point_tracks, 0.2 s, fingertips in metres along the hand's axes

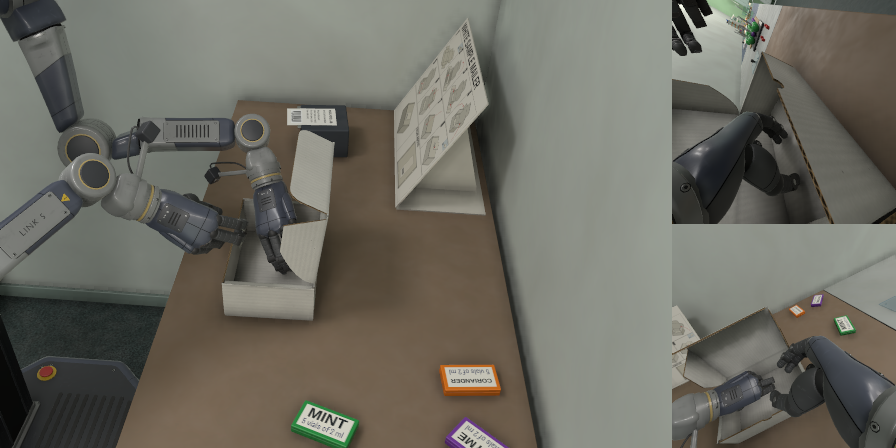R -178 -7 1143, 40 5 91, 78 50 -37, 36, tips 15 21 124, 24 73 126, 6 72 125, -10 40 66, -21 39 60. L -93 58 1331, 39 75 54, 2 -59 81, 57, tips 14 -12 124, 22 -85 125, 7 -82 125, -9 -41 64, -21 -39 59. Base. Camera 895, 4 -78 -62
0: (182.5, 213.8, 1.033)
1: (214.2, 210.0, 1.153)
2: (239.1, 227.1, 1.132)
3 thumb: (0.015, 0.021, 0.124)
4 index: (0.024, 0.073, 0.126)
5 middle: (0.006, 0.072, 0.125)
6 ring: (-0.010, 0.040, 0.066)
7 little: (-0.021, 0.039, 0.060)
10: (258.3, 205.5, 1.267)
11: (288.0, 241.2, 1.362)
12: (284.8, 266.3, 1.300)
13 thumb: (0.014, -0.012, 0.124)
14 index: (0.022, -0.085, 0.125)
15 middle: (0.007, -0.082, 0.125)
16 ring: (-0.009, -0.041, 0.064)
17 little: (-0.021, -0.039, 0.059)
base: (0.000, 0.000, 0.000)

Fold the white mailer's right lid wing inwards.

0: (184.1, 214.4, 1.034)
1: (215.6, 210.6, 1.154)
2: (240.4, 227.7, 1.133)
7 little: (-0.021, 0.039, 0.059)
10: (272.4, 213.1, 1.276)
11: (300.6, 246.7, 1.373)
12: (298.3, 272.5, 1.313)
13 thumb: (0.015, -0.012, 0.125)
14 index: (0.024, -0.083, 0.126)
15 middle: (0.006, -0.082, 0.125)
16 ring: (-0.010, -0.041, 0.064)
